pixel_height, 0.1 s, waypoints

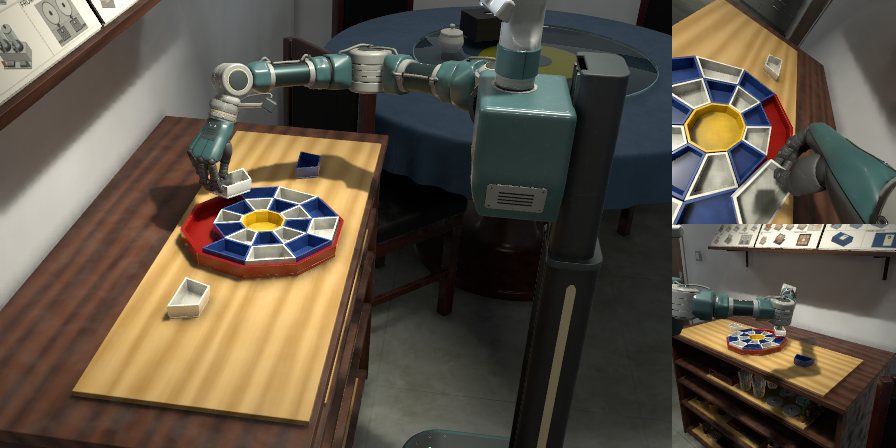R -222 844 1643, 5 99 11, -47 12 -87, 0, tips 15 40 124, 23 54 125, 6 53 125, -10 42 56, -22 41 51. Base. Camera 944, 1 49 87, 100 -3 0

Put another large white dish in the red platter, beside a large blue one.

R214187097500497500500t502520492i498491496m499491496r500500500l501499500 B500499500
